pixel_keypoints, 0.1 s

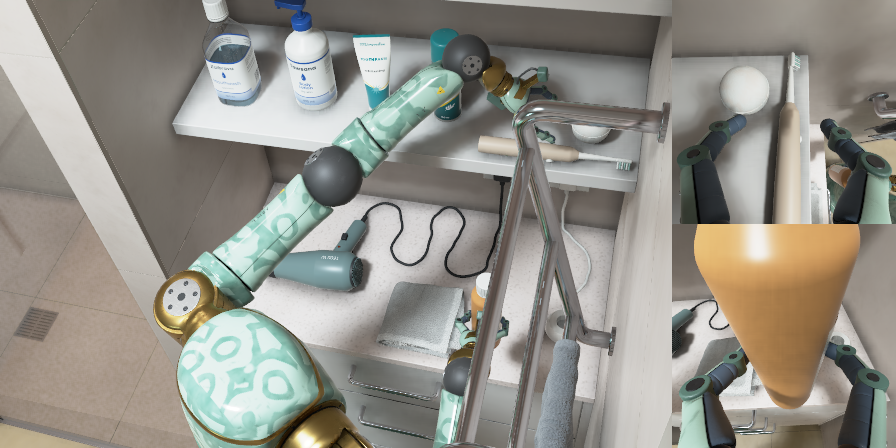R 254 158 1437, 32 -46 83, 95 16 -28, 42, tips 0 -25 95, 0 28 95. L 321 -152 1251, 80 47 37, -27 84 -47, 52, tips 0 31 96, 0 -31 96. Camera 1465, -13 -62 -77

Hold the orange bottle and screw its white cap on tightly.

R632698500632633499660640502t500537480i500450464 L655282500711376499718317501t500500500i500500500
